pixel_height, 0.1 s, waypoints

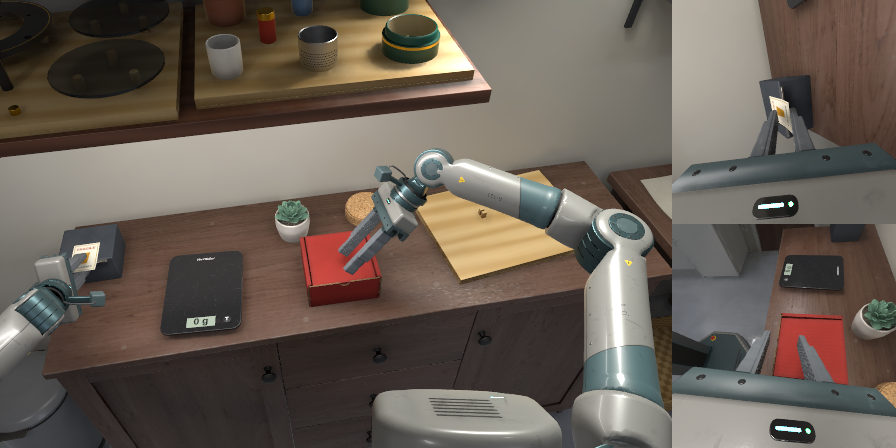R 19 837 712, -63 73 -26, -17 19 97, 51. L -561 879 733, -16 50 85, 9 86 -49, 22. Base. Camera 961, -1 72 70, 100 1 0

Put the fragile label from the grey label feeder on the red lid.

R348257124 L080263083500500500498 B500500500
